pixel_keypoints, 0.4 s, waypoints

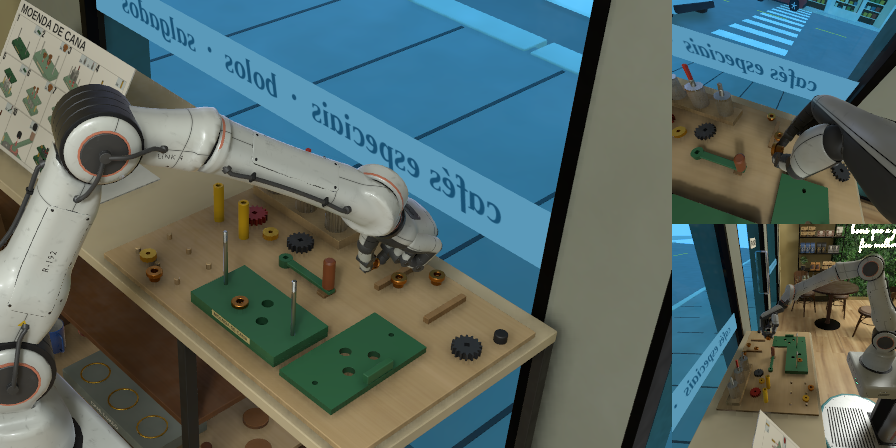R 67 61 1780, -29 60 74, 76 -33 56, 3, tips 22 50 176, 22 86 178, 10 64 89, -15 61 79, -31 60 72. Base. Camera 1176, 5 -82 -57

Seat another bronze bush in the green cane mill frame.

R610552499569592505577587504t502514496i502486496m500499501r500501500l501499501 B500500500
